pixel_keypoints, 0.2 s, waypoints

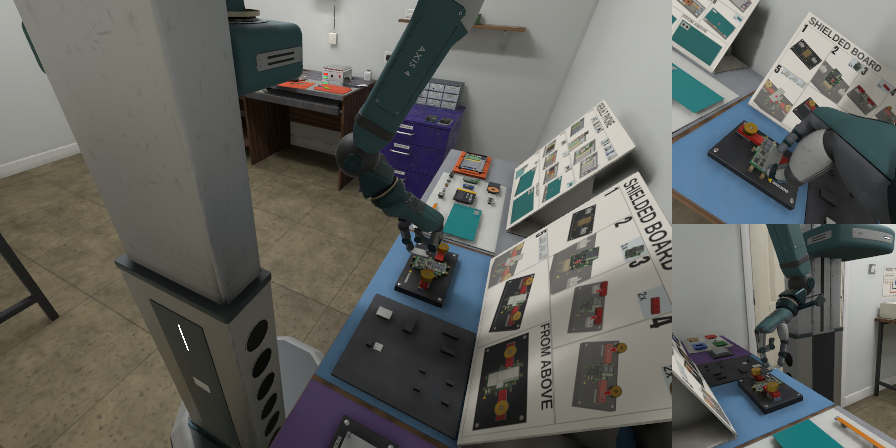R 171 47 652, 13 72 68, 89 22 -41, 13, tips 15 26 125, 15 65 126, 7 43 66. Base. Camera 483, 4 -81 -58

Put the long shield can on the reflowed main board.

R595468503586534498596538506t501508498i501492498m500500500 B500500500
